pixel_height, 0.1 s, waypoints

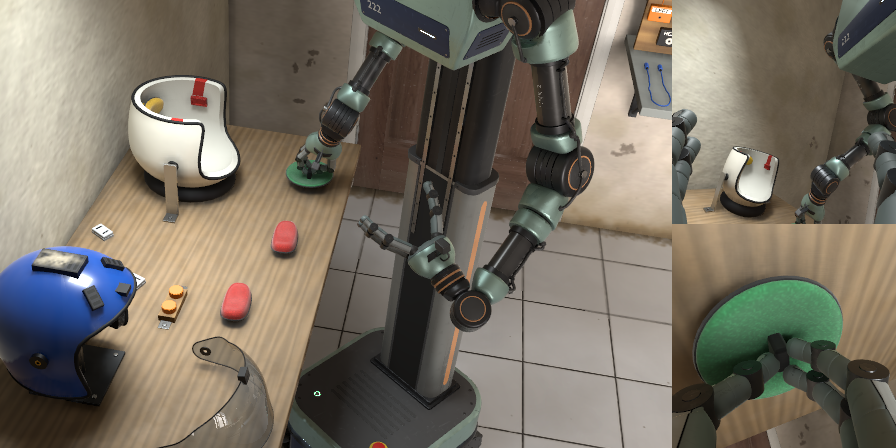R 23 1275 1841, -26 89 38, -93 -33 13, 3, tips 0 -12 144, 12 10 147, -12 6 146. L 184 976 1300, -58 -47 67, 81 -21 55, 126, tips 0 75 145, 12 -74 147, -12 -74 147. Base. Camera 1321, 4 62 78, 100 -7 0

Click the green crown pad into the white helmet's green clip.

R310167046500500500497t500499500i500501500m500501500 L397206345500500500500 B500500500
